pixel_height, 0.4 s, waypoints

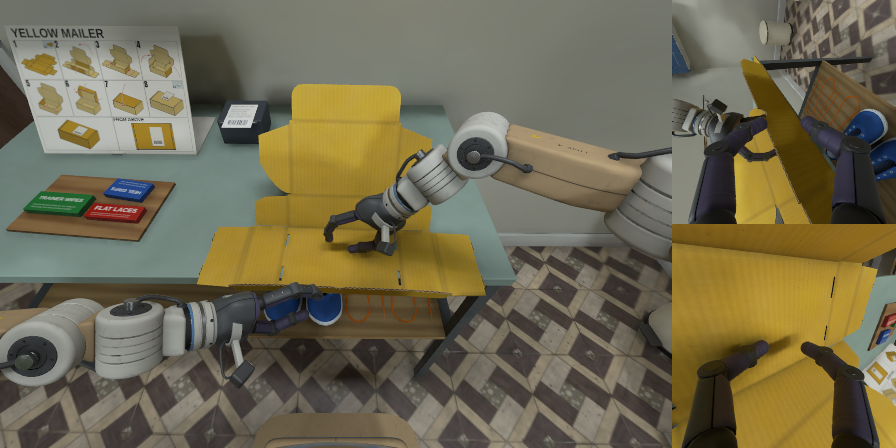R 14 485 356, -57 82 8, -81 -58 9, 37, tips 0 -26 145, 0 28 147. L -46 457 210, 81 46 37, -42 89 -18, 39, tips 0 28 146, 0 -27 147. Base. Head 0 50. Camera 516, 0 77 64, 100 0 0

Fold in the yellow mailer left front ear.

R343245021499500499526t500474503i500499500 L262311025496539517481t500492501i500511500 B500500500
